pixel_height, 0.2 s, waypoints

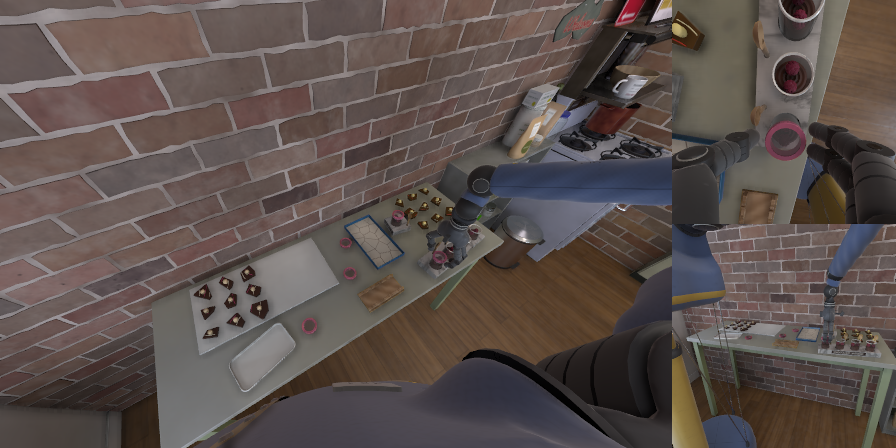R 412 787 518, 0 100 0, 61 0 -79, 62, tips 0 -43 177, 15 41 178, -15 42 178. Base. Camera 881, 0 76 65, 100 1 0

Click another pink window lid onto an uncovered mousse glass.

R440253095499499500508t500494500i500506500m500506501 B500500500
